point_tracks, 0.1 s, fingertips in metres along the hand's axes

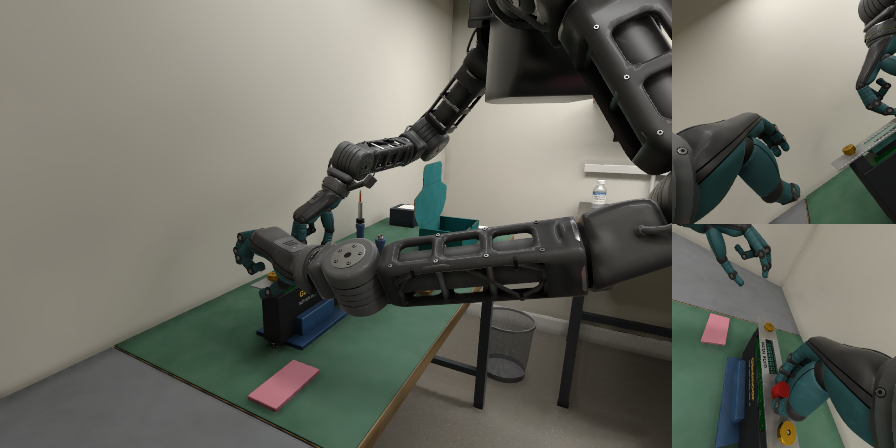R -48 63 891, 1 97 24, -90 11 -42, 20, tips 14 27 124, 24 63 125, 6 62 125, -10 43 56. L -129 80 648, -57 54 62, 52 82 -23, 50, tips 15 -14 124, 24 -79 125, 6 -79 125, -10 -40 66. Base. Camera 432, -1 -97 -24
0: (311.9, 197.9, 0.863)
1: (321.6, 250.2, 0.900)
2: (304.8, 252.8, 0.883)
3 thumb: (0.014, 0.027, 0.124)
4 index: (0.024, 0.063, 0.125)
5 middle: (0.006, 0.062, 0.125)
6 ring: (-0.010, 0.043, 0.056)
10: (292.4, 234.3, 0.574)
11: (265.0, 291.7, 0.640)
12: (244.4, 254.7, 0.656)
13 thumb: (0.015, -0.014, 0.124)
14 index: (0.024, -0.079, 0.125)
15 middle: (0.006, -0.079, 0.125)
16 ring: (-0.010, -0.040, 0.066)
base: (0.000, 0.000, 0.000)

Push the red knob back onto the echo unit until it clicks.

0: (311.9, 197.9, 0.863)
1: (325.0, 249.6, 0.904)
2: (301.3, 253.3, 0.879)
3 thumb: (0.014, 0.018, 0.124)
4 index: (0.024, 0.074, 0.125)
5 middle: (0.006, 0.074, 0.125)
6 ring: (-0.010, 0.041, 0.060)
10: (292.4, 234.3, 0.574)
11: (264.9, 291.6, 0.640)
12: (244.4, 254.8, 0.656)
13 thumb: (0.015, -0.015, 0.124)
16 ring: (-0.010, -0.041, 0.065)
